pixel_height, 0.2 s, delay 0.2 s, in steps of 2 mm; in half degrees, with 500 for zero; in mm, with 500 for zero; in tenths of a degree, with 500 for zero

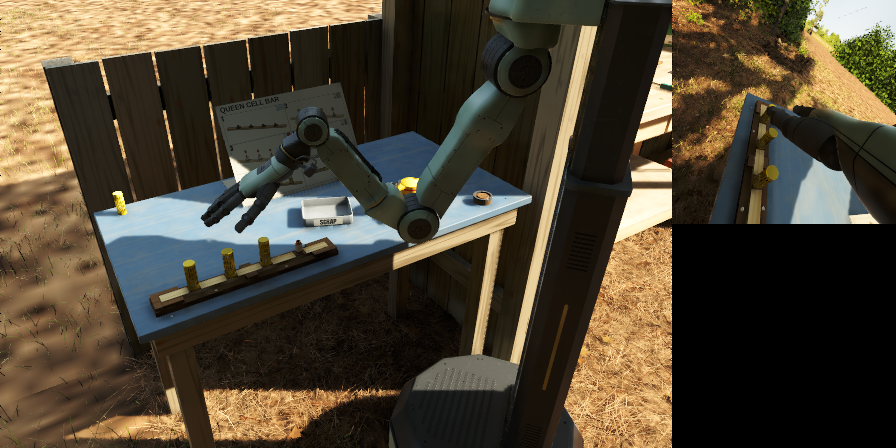R -185 666 1056, -2 100 -2, -99 -2 -11, 57, tips 86 103 104, 43 173 114, 8 185 120, -29 172 118. Base. Camera 1641, -1 53 85, 100 2 0

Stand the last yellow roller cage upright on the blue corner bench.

R257218495497502500494t498501499i500497503m500495506r501496504 B500500500
